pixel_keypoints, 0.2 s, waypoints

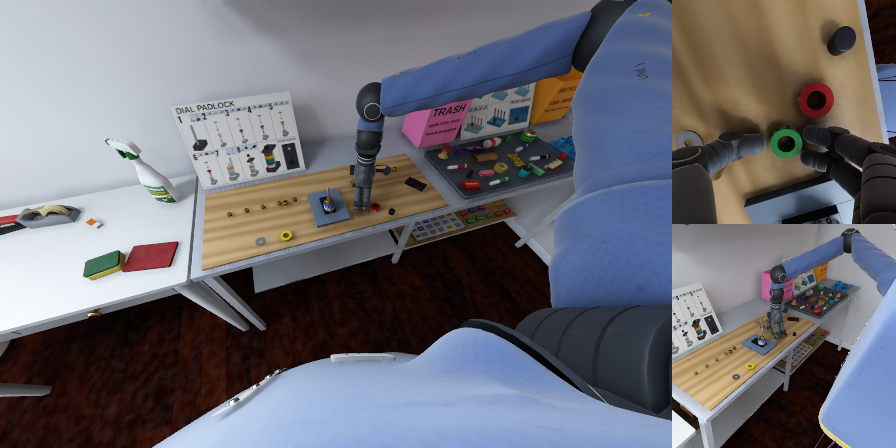R 96 -92 854, 0 62 79, -11 78 -61, 41, tips 0 -33 159, 15 31 160, -15 31 160. Base. Camera 636, 0 -61 -79

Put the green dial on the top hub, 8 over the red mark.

R527428504524455503524472504t500500500i500499500m500500500
